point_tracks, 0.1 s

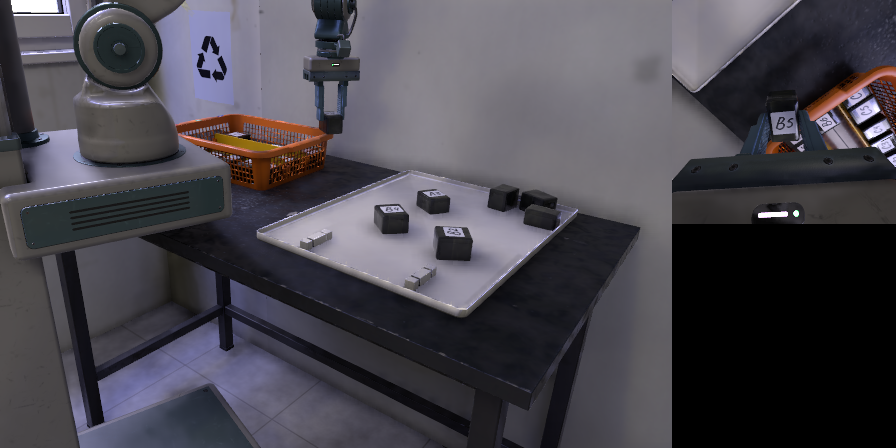R -12 -237 1168, -3 92 38, -94 11 -33, 36. Base. Camera 379, 3 -92 -38
0: (330.8, 55.7, 1.122)
1: (341.6, 112.9, 1.177)
2: (317.2, 114.0, 1.158)
base: (0.000, 0.000, 0.000)

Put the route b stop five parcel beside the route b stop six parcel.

0: (314.1, 54.6, 1.135)
1: (321.0, 110.1, 1.200)
2: (305.1, 113.3, 1.162)
